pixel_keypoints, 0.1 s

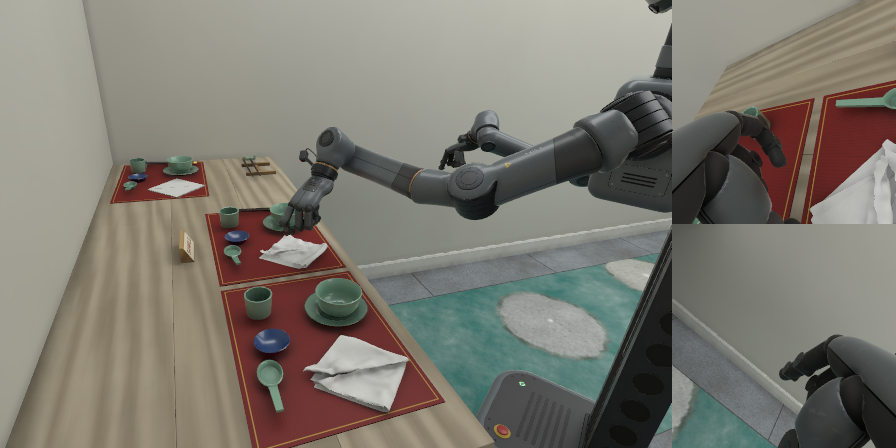R 415 -181 1479, -4 91 42, -40 -40 82, 69, tips 17 -13 122, 29 101 125, 6 44 75, -13 41 66. L -80 17 1001, -5 91 42, 52 -34 79, 29, tips 17 -15 108, 27 -78 109, 6 -44 75, -13 -40 67. Base. Camera 1319, 5 -91 -42

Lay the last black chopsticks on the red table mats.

R620374500623430497606417503t500499500i501504498m500500499r500500499 L467439499473504502459516496t500500500i500500500m500500500r500500500 B486500460
